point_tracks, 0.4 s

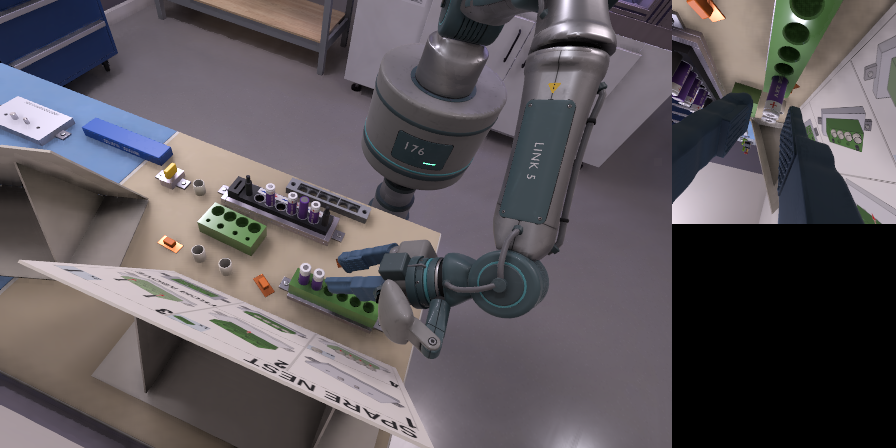R 2 92 567, -80 10 60, -36 72 -60, 29. Base. Camera 605, 14 -60 -79
0: (406.6, 281.3, 0.496)
1: (341.9, 269.2, 0.582)
2: (330.7, 294.7, 0.553)
base: (0.000, 0.000, 0.000)

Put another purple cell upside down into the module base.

0: (406.1, 282.1, 0.498)
1: (341.7, 270.1, 0.585)
2: (330.6, 295.6, 0.555)
